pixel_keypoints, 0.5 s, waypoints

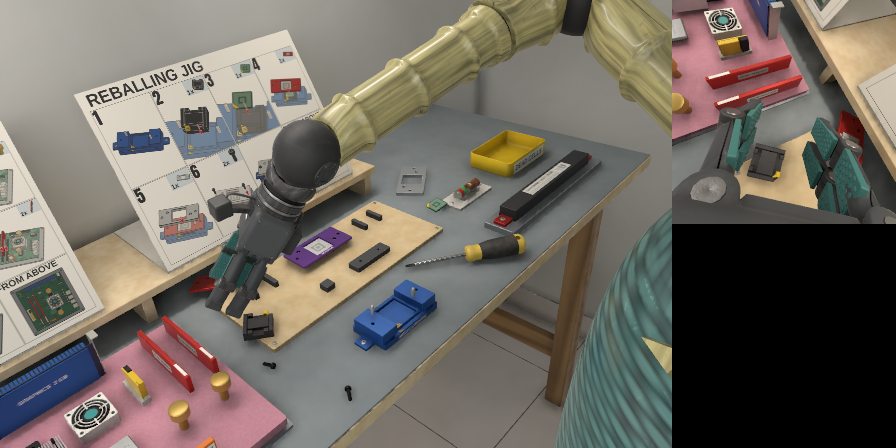R -152 90 796, -50 77 40, -11 -52 85, 58. Camera 570, -9 -84 -53

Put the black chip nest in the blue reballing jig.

R441539525403656527405607520
